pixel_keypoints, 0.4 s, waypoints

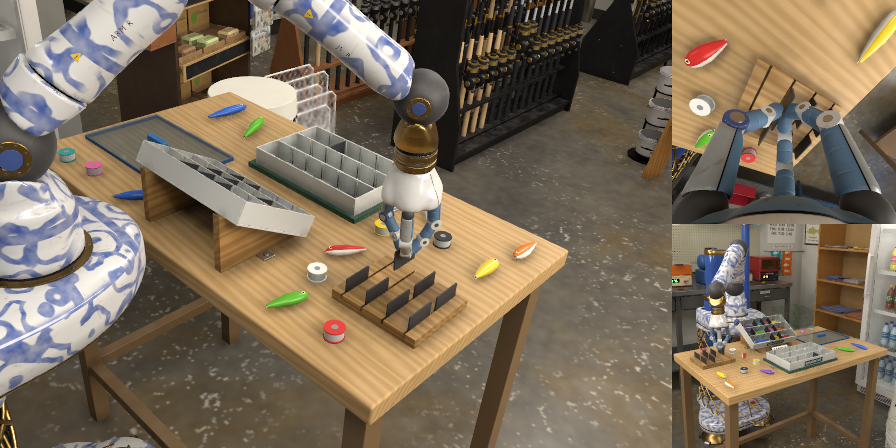R 109 35 1026, -1 81 59, 74 41 -54, 0, tips 0 -9 146, 7 4 145, -5 4 146. Base. Camera 647, 6 -84 -53

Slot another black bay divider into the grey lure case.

R560367564551460560561467560t500510494i488492492m512492492 B500500500
